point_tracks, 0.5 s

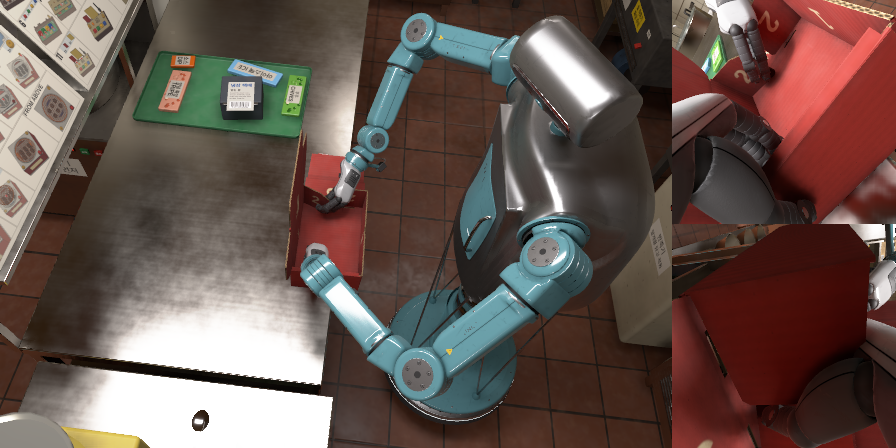R -35 -48 1508, -68 45 57, -8 73 -68, 0, tips 15 41 123, 21 55 126, 4 53 124. L -64 120 1368, -29 51 81, -7 84 -54, 32, tips 15 -25 124, 21 -71 125, 4 -71 125. Base. Camera 2115, 4 -54 -84
0: (353.5, 182.9, 1.440)
1: (322.4, 202.5, 1.515)
2: (321.6, 207.8, 1.502)
3: (0.015, 0.041, 0.123)
4: (0.021, 0.055, 0.126)
5: (0.004, 0.053, 0.124)
10: (322.1, 249.4, 1.271)
11: (307.7, 282.0, 1.354)
12: (309.7, 263.2, 1.383)
13: (0.015, -0.025, 0.124)
14: (0.021, -0.071, 0.125)
15: (0.004, -0.071, 0.125)
base: (0.000, 0.000, 0.000)

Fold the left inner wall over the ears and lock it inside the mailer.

0: (354.7, 185.2, 1.450)
1: (322.7, 204.1, 1.523)
2: (322.0, 209.4, 1.509)
3: (0.017, 0.055, 0.118)
4: (0.020, 0.042, 0.120)
5: (0.005, 0.048, 0.122)
10: (321.4, 252.0, 1.288)
11: (307.7, 280.5, 1.376)
12: (308.5, 273.5, 1.388)
13: (0.019, -0.056, 0.113)
14: (0.020, -0.051, 0.119)
15: (0.004, -0.059, 0.122)
